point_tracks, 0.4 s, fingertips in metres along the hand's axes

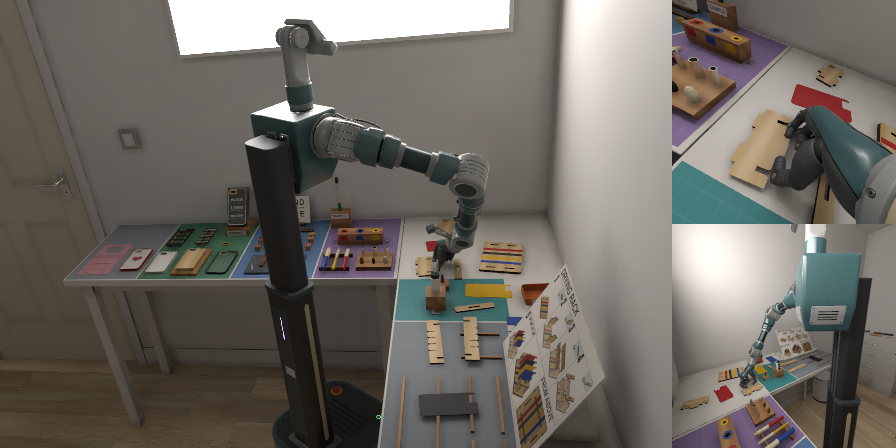R 339 147 2058, -30 85 43, 7 -43 90, 18, tips 17 23 107, 17 69 108, 7 44 63, -10 41 57, -22 41 52. Base. Camera 1115, -11 -88 -46
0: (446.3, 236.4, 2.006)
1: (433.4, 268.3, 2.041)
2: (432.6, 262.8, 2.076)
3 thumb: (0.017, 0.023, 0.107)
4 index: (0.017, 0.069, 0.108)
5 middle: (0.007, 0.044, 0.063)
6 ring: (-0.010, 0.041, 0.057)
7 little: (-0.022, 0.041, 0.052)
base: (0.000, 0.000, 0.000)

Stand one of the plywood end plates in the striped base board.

0: (445.0, 234.9, 2.004)
1: (433.3, 266.2, 2.046)
2: (433.0, 262.8, 2.067)
3 thumb: (0.017, 0.034, 0.103)
4 index: (0.019, 0.058, 0.104)
5 middle: (0.007, 0.045, 0.063)
6 ring: (-0.010, 0.043, 0.056)
7 little: (-0.021, 0.041, 0.051)
